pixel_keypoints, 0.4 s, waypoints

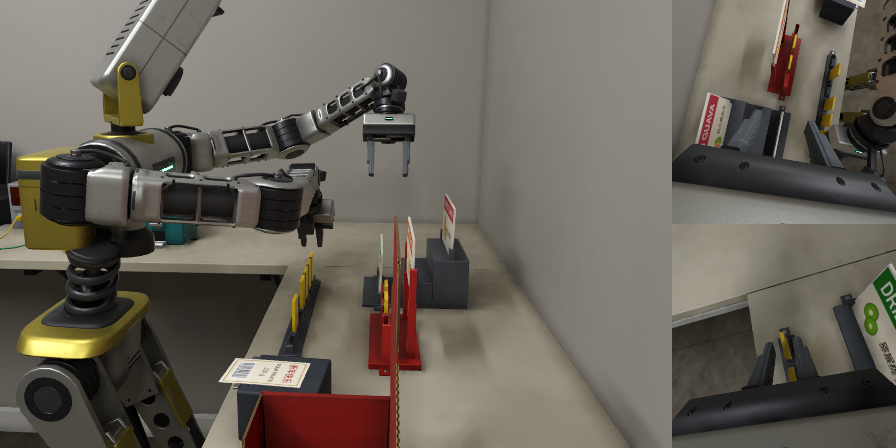R -56 38 1450, 5 63 77, 99 3 -10, 26. L 111 -114 1329, -3 97 -25, -100 -1 7, 60. Base. Camera 1331, 0 -97 -22

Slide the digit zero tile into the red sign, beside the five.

R470472504464523504484523505 L551340500532418500570419500 B500500500
